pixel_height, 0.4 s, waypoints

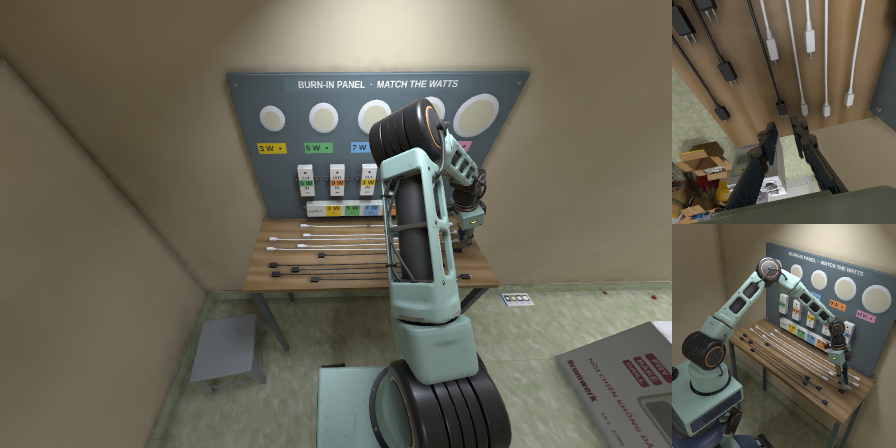R 455 615 508, 37 93 2, -6 0 100, 26. Base. Camera 684, 0 72 69, 100 0 0

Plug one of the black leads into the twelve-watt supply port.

R457246027500500500500 B500500500
